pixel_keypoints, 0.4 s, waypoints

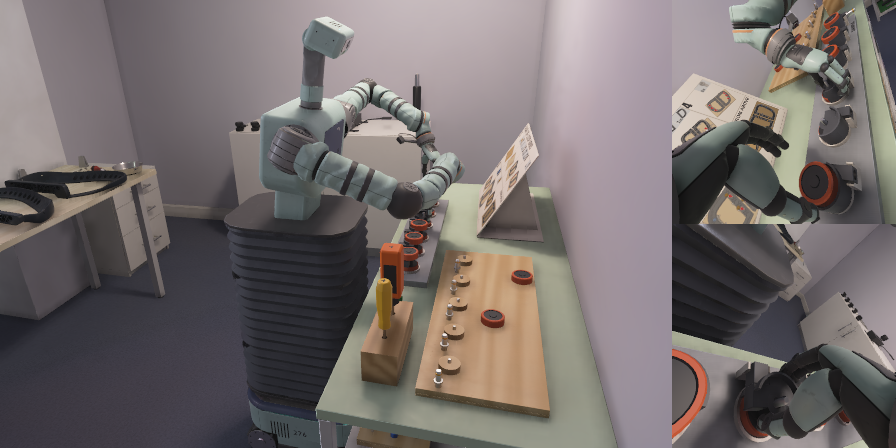R 271 -24 1561, 6 92 39, -58 -29 76, 38, tips 12 12 105, 20 63 106, 6 63 106. L 330 -161 1694, 5 92 39, -47 -32 82, 66, tips 13 0 105, 20 -78 106, 5 -79 106. Base. Camera 661, -5 -92 -40

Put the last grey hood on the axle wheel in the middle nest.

R585426492594485486575475498t500488500i500515500m500516499 L595377499586424499602433500t500500500i500499500m500500500 B500500500
